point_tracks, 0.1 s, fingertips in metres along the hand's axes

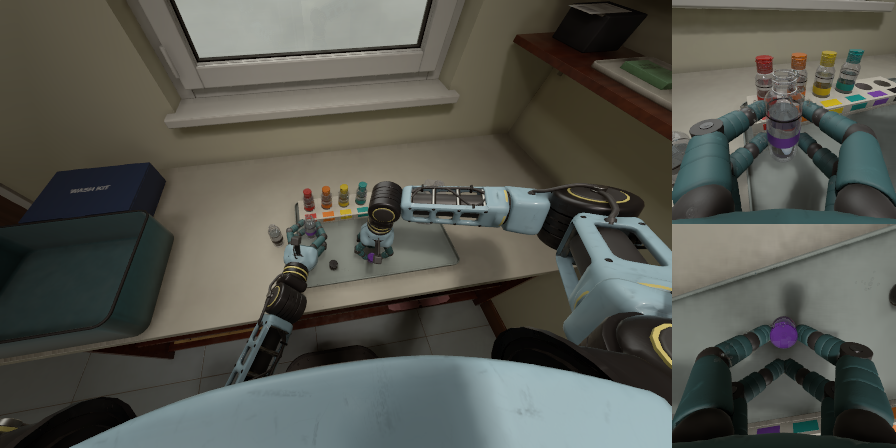R 104 79 650, 0 56 83, -99 -9 6, 18, tips 19 -17 130, 19 17 130, -19 5 126, -19 -5 126. L -72 15 629, 15 -69 70, 99 13 -9, 26, tips 19 21 130, 19 -21 130, -19 -22 130, -19 20 131. Base. Head -8 56. Camera 604, 0 -56 -83
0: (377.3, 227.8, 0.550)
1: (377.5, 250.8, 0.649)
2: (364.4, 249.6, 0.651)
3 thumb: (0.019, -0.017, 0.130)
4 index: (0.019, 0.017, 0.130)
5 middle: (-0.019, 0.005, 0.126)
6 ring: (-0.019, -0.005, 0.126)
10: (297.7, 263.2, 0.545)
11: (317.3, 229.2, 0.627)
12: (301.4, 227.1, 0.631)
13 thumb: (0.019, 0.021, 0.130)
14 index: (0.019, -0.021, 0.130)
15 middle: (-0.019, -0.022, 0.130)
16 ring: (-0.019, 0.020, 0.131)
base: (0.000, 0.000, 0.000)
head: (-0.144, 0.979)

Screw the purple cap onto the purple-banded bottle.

0: (377.6, 227.1, 0.548)
1: (375.2, 250.0, 0.646)
2: (367.3, 249.3, 0.648)
3 thumb: (0.019, 0.005, 0.120)
4 index: (0.019, -0.017, 0.111)
5 middle: (-0.019, -0.016, 0.113)
6 ring: (-0.019, 0.016, 0.113)
10: (298.7, 263.3, 0.546)
11: (315.6, 229.0, 0.629)
12: (304.8, 227.5, 0.631)
13 thumb: (0.019, 0.007, 0.125)
14 index: (0.019, 0.003, 0.121)
15 middle: (-0.019, 0.004, 0.119)
16 ring: (-0.019, -0.004, 0.120)
